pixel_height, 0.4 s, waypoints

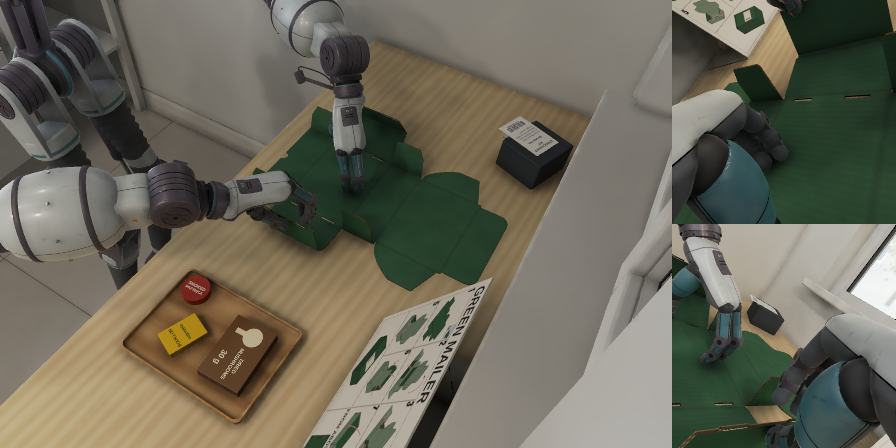R -65 828 684, 41 90 13, 86 -43 28, 21, tips 21 37 153, 30 78 155, 6 78 154. L 43 906 891, 3 100 0, -19 1 98, 83, tips 21 -5 153, 30 -107 154, 6 -108 154. Base. Camera 928, 2 78 63, 100 -2 0

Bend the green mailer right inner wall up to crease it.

R312203072500500500499t501501501i500500500m500500500 L343175000500500500497t501496500i500499500m500501501 B500500500
